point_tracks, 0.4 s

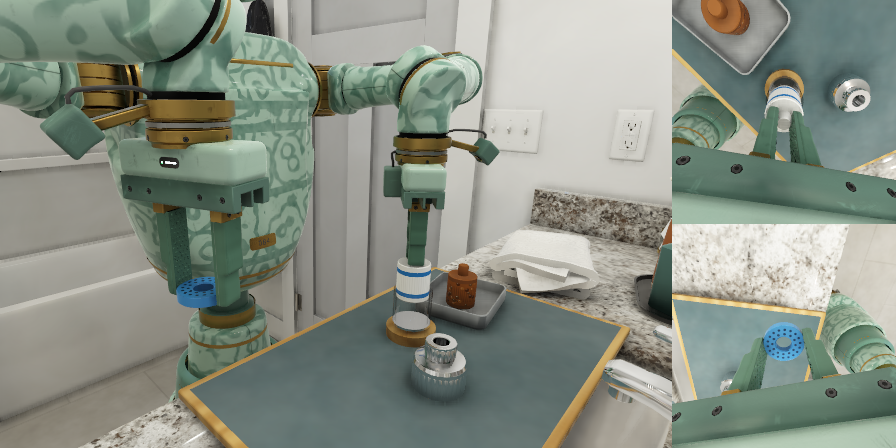R -114 51 360, -1 96 28, -91 -12 40, 41. L 105 38 556, 0 96 28, -8 28 -96, 15. Base. Camera 323, 1 -96 -28
0: (190.1, 140.3, 0.327)
1: (231.6, 289.1, 0.348)
2: (175.2, 276.1, 0.373)
10: (419.7, 160.9, 0.522)
11: (415.7, 256.4, 0.539)
12: (413.0, 247.5, 0.572)
base: (0.000, 0.000, 0.000)

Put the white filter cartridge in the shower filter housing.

0: (190.4, 140.5, 0.326)
1: (227.2, 288.2, 0.350)
2: (179.8, 277.4, 0.370)
10: (419.4, 175.0, 0.527)
11: (414.5, 267.1, 0.551)
12: (413.1, 261.5, 0.570)
